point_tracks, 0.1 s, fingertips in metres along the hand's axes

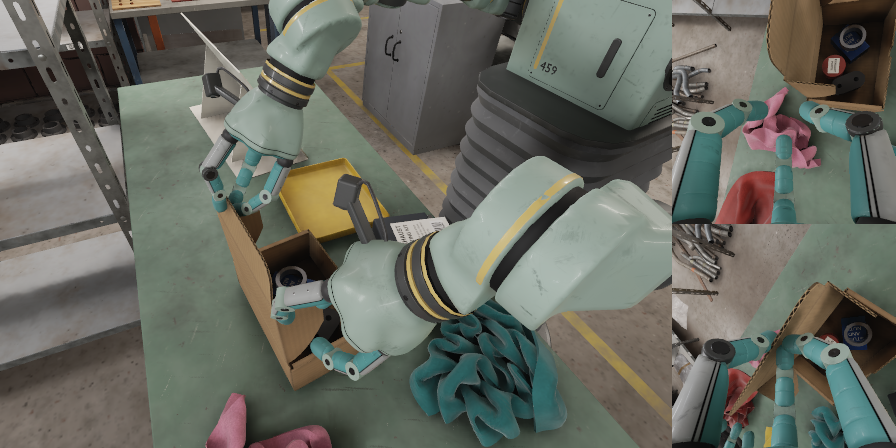R -131 -27 493, -47 78 42, 73 8 68, 2, tips 0 -15 146, 5 4 146, -5 4 146. L -23 96 387, -58 36 73, 44 -62 65, 36, tips 0 26 147, 23 -13 147, -23 -13 147. Base. Camera 1460, 3 -71 -71
0: (269.8, 118.6, 0.443)
1: (224.6, 201.2, 0.486)
2: (240.6, 203.2, 0.501)
3 thumb: (0.000, -0.015, 0.146)
4 index: (0.005, 0.004, 0.146)
5 middle: (-0.005, 0.004, 0.146)
10: (394.2, 290.4, 0.300)
11: (324.5, 297.5, 0.406)
12: (297.8, 341.0, 0.369)
13 thumb: (0.000, 0.026, 0.147)
14 index: (0.023, -0.013, 0.147)
15 middle: (-0.023, -0.013, 0.147)
base: (0.000, 0.000, 0.000)

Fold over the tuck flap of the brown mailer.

0: (276.6, 119.0, 0.449)
1: (227.9, 200.1, 0.488)
2: (245.5, 202.7, 0.505)
3 thumb: (0.000, 0.001, 0.138)
4 index: (-0.013, -0.007, 0.132)
5 middle: (0.014, -0.008, 0.132)
10: (394.1, 290.3, 0.300)
11: (324.4, 297.5, 0.406)
12: (297.7, 340.9, 0.369)
14 index: (0.022, -0.013, 0.147)
base: (0.000, 0.000, -0.001)
